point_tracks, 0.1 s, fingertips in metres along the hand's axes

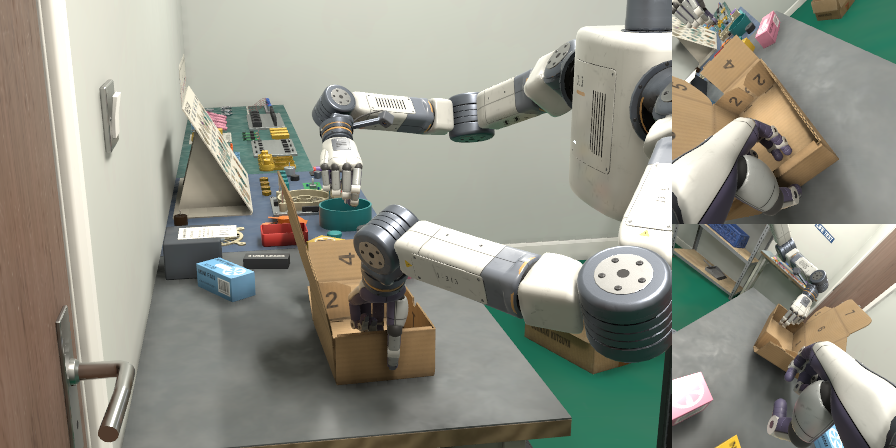R 30 -29 1646, 5 100 7, 10 6 -99, 14, tips 18 27 106, 18 67 108, 7 44 74, -10 40 66, -22 39 60. L 78 188 1282, 3 98 21, 11 21 -97, 38, tips 15 -20 124, 24 -73 125, 6 -73 125, -10 -40 67, -22 -39 60. Base. Camera 582, -2 -96 -28
0: (347.9, 143.4, 1.638)
1: (349.7, 207.2, 1.662)
2: (351.9, 208.0, 1.629)
3 thumb: (0.018, 0.027, 0.106)
4 index: (0.018, 0.067, 0.108)
5 middle: (0.007, 0.044, 0.074)
6 ring: (-0.010, 0.040, 0.066)
7 little: (-0.022, 0.039, 0.060)
10: (387.2, 272.5, 1.256)
11: (391.9, 359.0, 1.253)
12: (385.3, 345.1, 1.310)
13 thumb: (0.015, -0.020, 0.124)
14 index: (0.024, -0.073, 0.125)
15 middle: (0.006, -0.073, 0.125)
16 ring: (-0.010, -0.040, 0.067)
17 little: (-0.022, -0.039, 0.060)
base: (0.000, 0.000, 0.000)

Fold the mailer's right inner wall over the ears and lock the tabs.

0: (348.2, 143.5, 1.638)
1: (350.0, 207.3, 1.663)
2: (352.1, 208.1, 1.629)
3 thumb: (0.018, 0.026, 0.106)
5 middle: (0.007, 0.044, 0.073)
10: (388.2, 262.7, 1.244)
11: (390.8, 346.9, 1.256)
12: (386.2, 336.2, 1.295)
13 thumb: (0.016, -0.037, 0.121)
14 index: (0.023, -0.066, 0.124)
15 middle: (0.006, -0.067, 0.123)
16 ring: (-0.010, -0.040, 0.064)
17 little: (-0.021, -0.040, 0.058)
